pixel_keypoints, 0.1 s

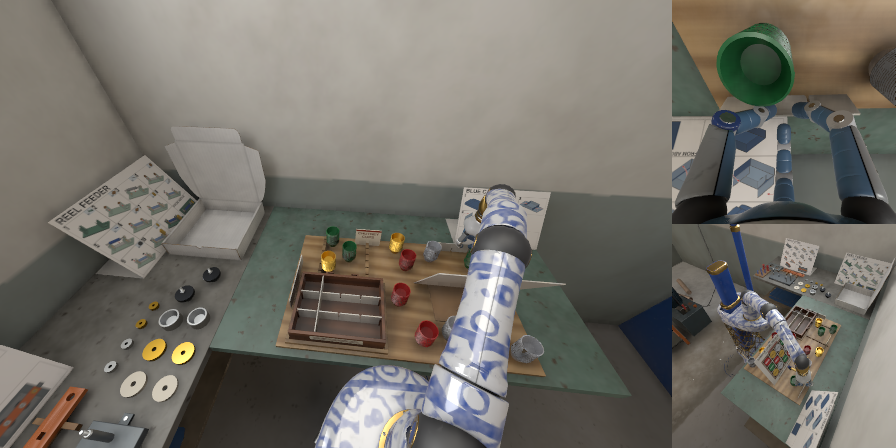R 489 72 909, 2 61 79, -80 -47 38, 21, tips 0 -18 147, 16 10 147, -16 9 146. Base. Camera 1566, 0 -73 -68

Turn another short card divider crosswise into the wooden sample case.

R640502513633535509619525514i500500500m500500500 B500500500
